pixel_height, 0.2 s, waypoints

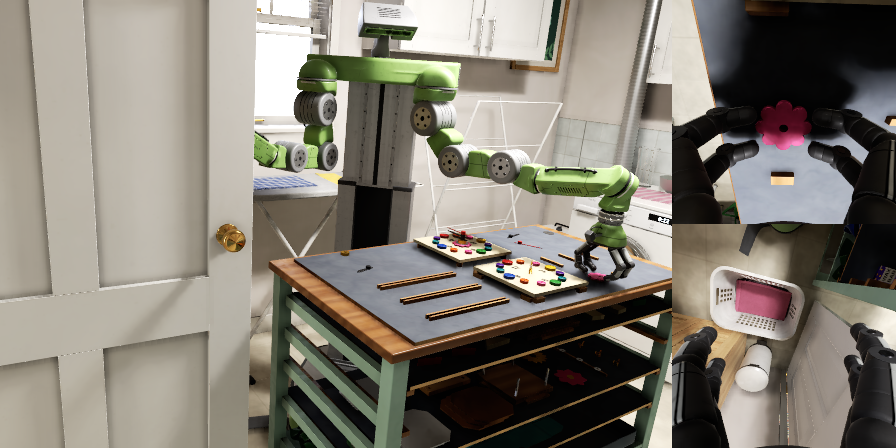R -296 442 1591, 0 100 0, 72 0 -69, 126, tips 18 -74 147, 18 74 147, -18 74 147, -18 -74 147. L 729 502 1404, 0 100 0, -52 0 86, 48, tips 18 32 130, 18 -32 131, -18 -32 130, -18 32 130. Base. Camera 522, 2 27 96, 100 -6 0

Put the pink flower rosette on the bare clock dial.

R224213080500500500500t500500500i500500500m500500500r500500500 L598277017500501500501t500500501i500499500m500500500r500500500 B500500500
